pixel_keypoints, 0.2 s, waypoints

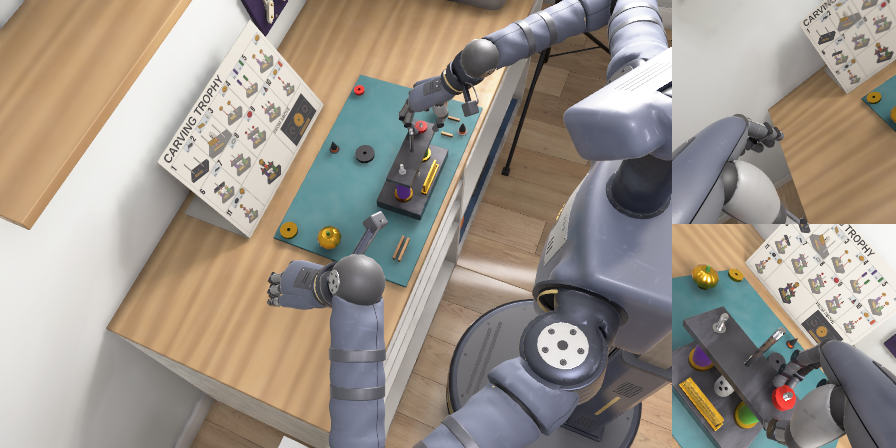R 199 -216 1383, 13 47 87, -99 -1 15, 32, tips 16 25 124, 24 69 125, 7 75 127, -10 40 66, -22 40 59. L -33 117 1024, 14 44 89, 90 32 -30, 96, tips 15 12 123, 21 -106 124, 4 -106 125, -13 -107 122, -28 -104 102. Base. Camera 2114, -13 -45 -88

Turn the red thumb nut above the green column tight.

R582287512592340511572341511t499499500i500499500m499494498r500500500l500500500 L466560501511621501448584501
